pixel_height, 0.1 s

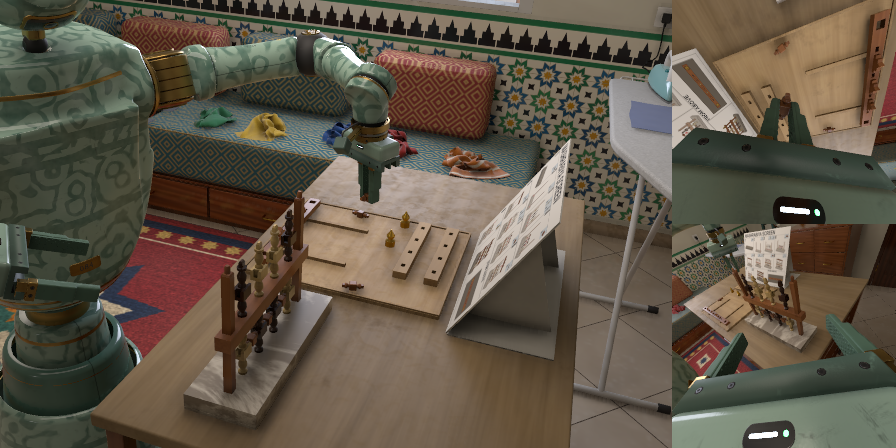R -303 488 777, 86 33 38, 40 0 -91, 110. L 95 555 1196, 7 100 6, -63 0 78, 14. Base. Camera 752, 3 46 89, 100 -6 0

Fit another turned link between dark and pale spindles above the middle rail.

R082268264500500500500 L365193220497491502486 B500500500
